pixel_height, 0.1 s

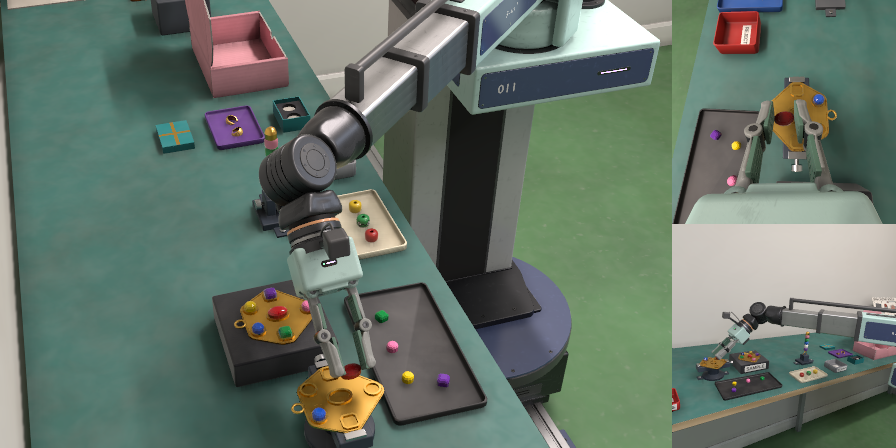R 14 757 733, 27 65 -71, -94 1 -35, 23. Camera 858, 0 61 79, 100 0 0

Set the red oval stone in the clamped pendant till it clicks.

R339373095499514500477
